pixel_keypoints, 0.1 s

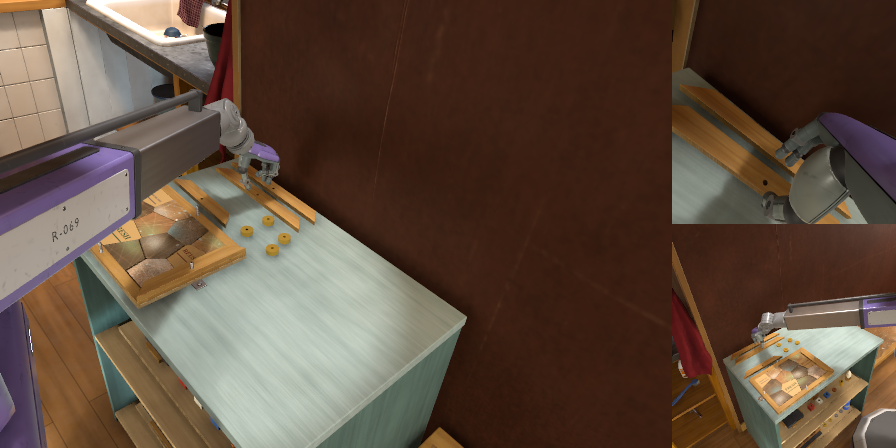R -192 -105 1255, -10 81 58, 71 -35 61, 39, tips 15 20 122, 24 75 123, 6 74 123, -9 31 78, -18 32 70. Base. Camera 719, 10 -81 -58

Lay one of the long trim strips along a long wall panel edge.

R422370501413440503430431500t500500500i500500500m500500500r500500499l500500501
